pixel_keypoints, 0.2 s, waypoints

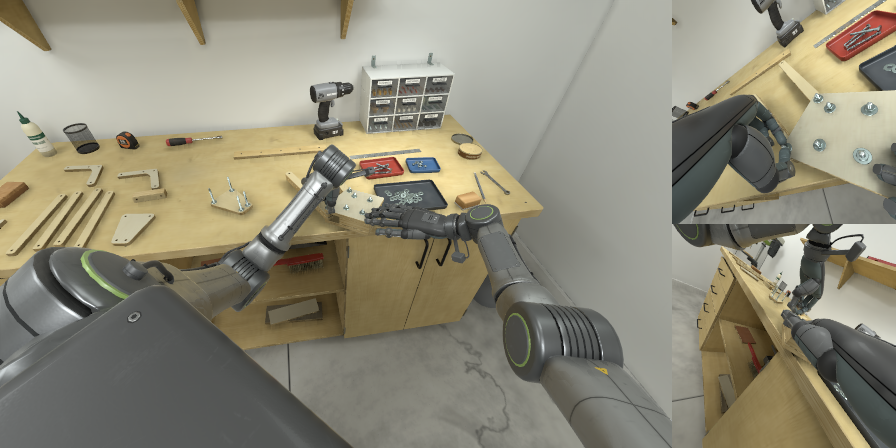R 175 59 847, -33 52 79, -80 -60 7, 27, tips 66 123 89, 30 164 123, 5 173 131, -20 166 123, -47 145 104. L -27 -51 889, 0 72 70, 35 66 -67, 0, tips 21 -42 129, 22 -66 130, 8 -52 88, -12 -48 79, -26 -47 71. Camera 1545, 0 -72 -70

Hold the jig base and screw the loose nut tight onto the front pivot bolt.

R581497503564535503555526502t500500500i500501499m501490508r500500500l500500500 L489424502490477501490471502t500498498i500502499m500500499r500500500l500500499
